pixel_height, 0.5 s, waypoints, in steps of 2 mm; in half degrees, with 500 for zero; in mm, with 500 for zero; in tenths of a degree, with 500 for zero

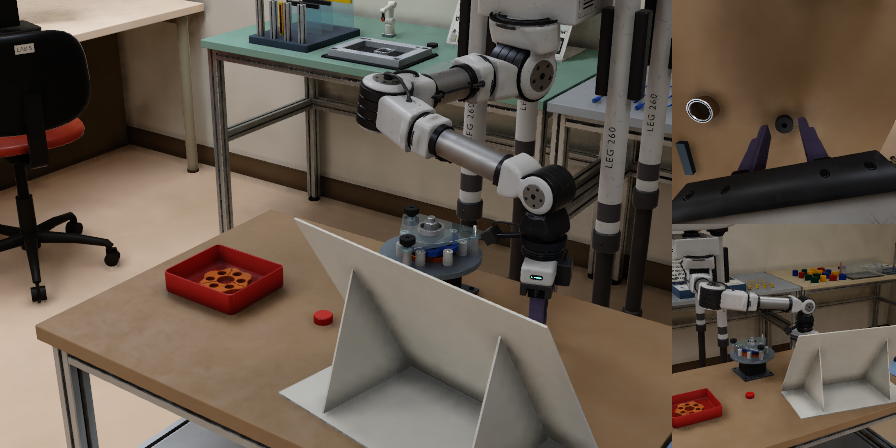R 303 779 1379, 0 100 0, 32 0 95, 39. Base. Camera 1591, -1 40 92, 100 1 0

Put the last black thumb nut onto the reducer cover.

R536332397500500500461 B500500500
